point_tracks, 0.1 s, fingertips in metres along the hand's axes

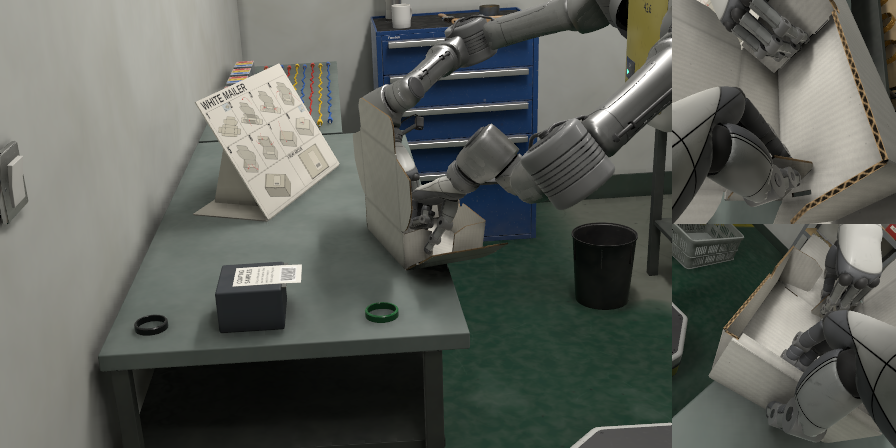R 150 -26 1945, 6 94 35, 24 32 -92, 29, tips 16 32 132, 24 77 135, 7 78 135, -11 77 131. L 170 40 1753, -24 96 13, 62 25 -75, 0, tips 17 -40 134, 19 -54 135, 7 -48 68, -11 -47 60. Base. Camera 1580, -6 -93 -35
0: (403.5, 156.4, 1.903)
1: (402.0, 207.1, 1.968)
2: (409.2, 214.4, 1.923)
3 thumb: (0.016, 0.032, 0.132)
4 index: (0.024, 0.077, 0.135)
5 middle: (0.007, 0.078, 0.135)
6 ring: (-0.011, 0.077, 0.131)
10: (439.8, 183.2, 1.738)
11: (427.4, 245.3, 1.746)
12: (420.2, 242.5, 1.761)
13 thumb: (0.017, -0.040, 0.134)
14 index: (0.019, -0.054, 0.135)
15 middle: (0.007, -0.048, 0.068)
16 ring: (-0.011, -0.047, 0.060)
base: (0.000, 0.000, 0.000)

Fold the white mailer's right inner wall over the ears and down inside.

0: (403.3, 157.7, 1.905)
1: (403.0, 209.3, 1.963)
2: (408.0, 214.5, 1.931)
3 thumb: (0.015, 0.058, 0.123)
4 index: (0.023, 0.060, 0.130)
5 middle: (0.007, 0.068, 0.132)
6 ring: (-0.011, 0.073, 0.130)
10: (439.0, 182.4, 1.737)
11: (426.8, 244.7, 1.745)
12: (419.6, 241.9, 1.760)
13 thumb: (0.017, -0.040, 0.133)
14 index: (0.018, -0.055, 0.135)
